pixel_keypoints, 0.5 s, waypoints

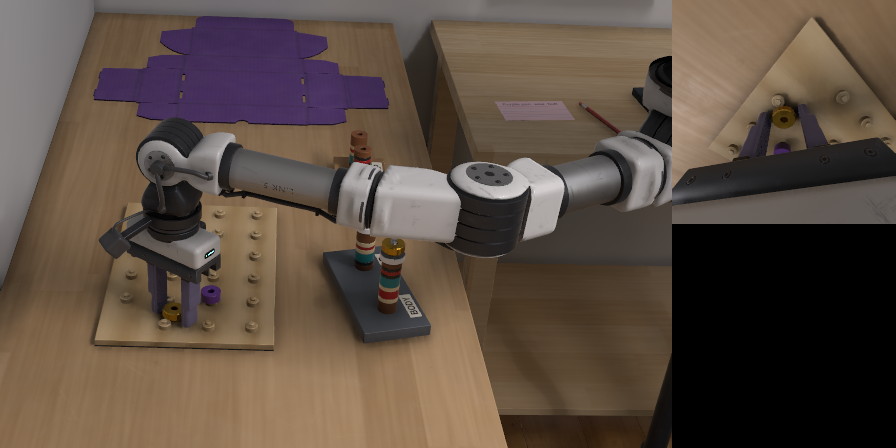R -203 107 1409, -6 85 53, -83 -33 44, 38. Base. Camera 866, 6 -85 -52

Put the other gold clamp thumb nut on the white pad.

R337503499350631502327615496
